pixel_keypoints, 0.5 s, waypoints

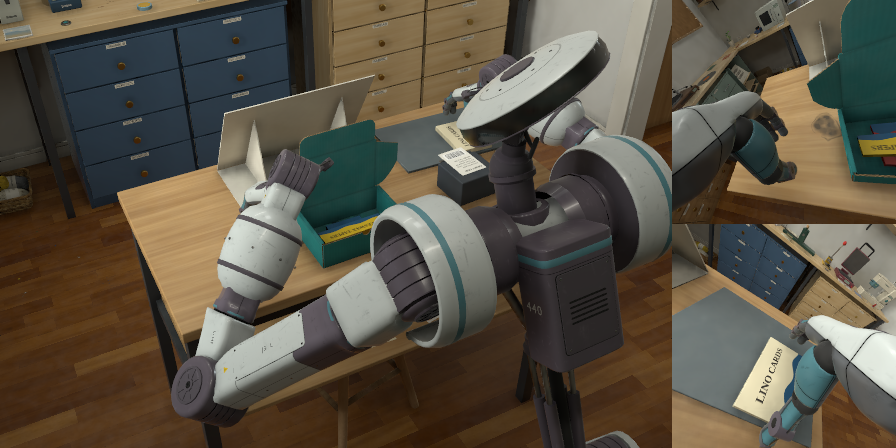R 370 -279 2264, 2 78 62, -38 -57 73, 119, tips 22 -32 141, 30 149 141, 6 149 142. L -140 11 1760, 8 74 67, 77 38 -51, 52, tips 21 -22 153, 30 -94 154, 6 -94 154. Base. Camera 2101, -2 -78 -62

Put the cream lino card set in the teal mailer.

R628312507637384507613350506t500499500i500500500m500500500 L430445500t500500500i500499500m500500500 B500500500
